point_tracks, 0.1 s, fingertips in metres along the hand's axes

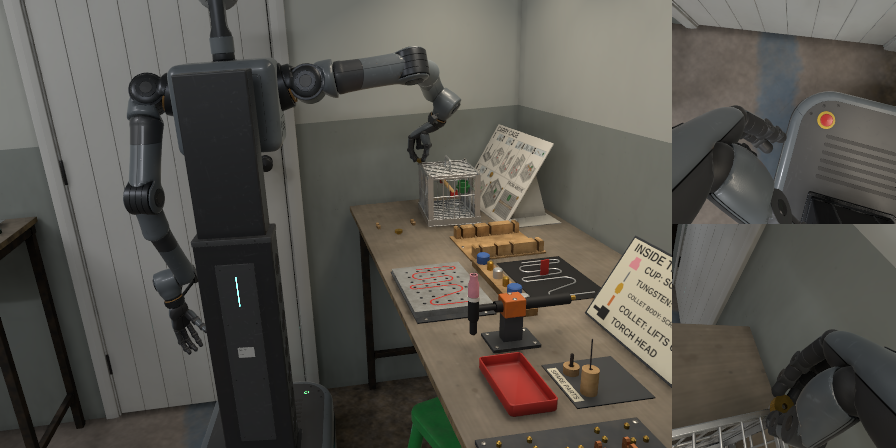R 299 -235 1942, 7 95 32, -75 -16 64, 15, tips 17 33 122, 25 63 124, 6 66 125, -13 41 65. L -443 374 1792, 69 70 -18, 41 -59 -70, 96, tips 17 13 122, 29 -106 123, 6 -107 125, -18 -107 121. Base. Camera 1440, -7 -94 -32
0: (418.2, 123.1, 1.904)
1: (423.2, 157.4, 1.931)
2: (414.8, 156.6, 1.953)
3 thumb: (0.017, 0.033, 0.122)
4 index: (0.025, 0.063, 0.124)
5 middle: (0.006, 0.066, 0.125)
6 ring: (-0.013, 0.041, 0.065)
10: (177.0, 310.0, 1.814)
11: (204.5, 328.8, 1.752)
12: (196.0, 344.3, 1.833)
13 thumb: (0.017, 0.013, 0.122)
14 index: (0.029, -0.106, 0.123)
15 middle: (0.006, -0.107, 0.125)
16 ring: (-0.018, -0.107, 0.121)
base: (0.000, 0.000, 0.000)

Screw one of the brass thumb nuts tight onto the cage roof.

0: (418.5, 122.7, 1.905)
1: (421.5, 156.8, 1.937)
2: (417.0, 156.3, 1.951)
3 thumb: (0.020, 0.060, 0.111)
4 index: (0.024, 0.049, 0.119)
5 middle: (0.006, 0.048, 0.117)
6 ring: (-0.013, 0.041, 0.062)
10: (177.0, 309.9, 1.814)
11: (204.5, 328.7, 1.752)
12: (195.9, 344.3, 1.833)
